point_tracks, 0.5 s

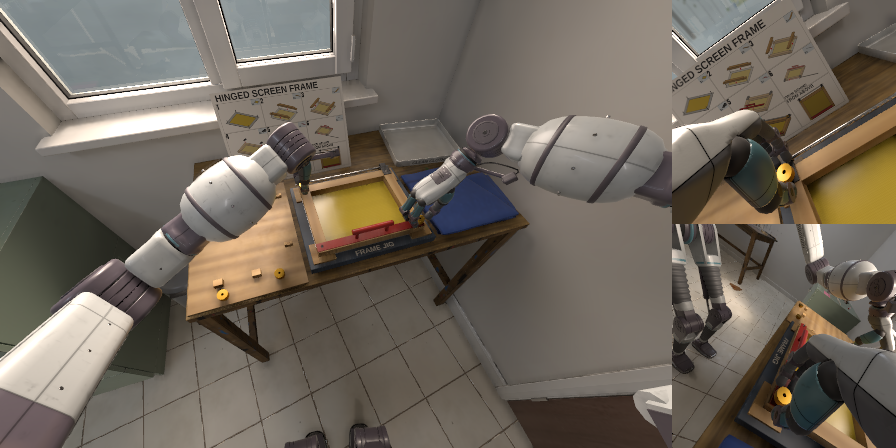R 244 -21 711, 0 59 81, -95 25 -19, 30, tips 22 33 153, 34 84 154, 9 83 154. L -105 -127 794, 2 59 81, 28 77 -57, 31, tips 22 -32 153, 34 -84 154, 9 -83 154. Base. Head -8 54. Camera 642, 0 -59 -80
0: (434.3, 186.0, 0.614)
1: (428.2, 213.6, 0.716)
2: (412.9, 217.9, 0.706)
3: (0.022, 0.033, 0.153)
4: (0.034, 0.084, 0.154)
5: (0.009, 0.083, 0.154)
10: (296.3, 151.9, 0.697)
11: (303.5, 188.5, 0.779)
12: (300.2, 177.6, 0.808)
13: (0.022, -0.032, 0.153)
14: (0.034, -0.084, 0.154)
15: (0.009, -0.083, 0.154)
base: (0.000, 0.000, 0.000)
head: (-0.134, 0.935)

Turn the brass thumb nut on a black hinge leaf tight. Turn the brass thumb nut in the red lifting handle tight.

0: (432.9, 185.3, 0.616)
1: (422.3, 211.3, 0.721)
2: (417.1, 219.8, 0.703)
3: (0.022, 0.043, 0.151)
4: (0.033, 0.078, 0.154)
5: (0.009, 0.077, 0.153)
10: (297.5, 151.7, 0.696)
11: (307.7, 185.6, 0.786)
12: (297.2, 179.8, 0.801)
13: (0.021, -0.034, 0.153)
14: (0.034, -0.078, 0.154)
15: (0.009, -0.077, 0.154)
head: (-0.133, 0.935)
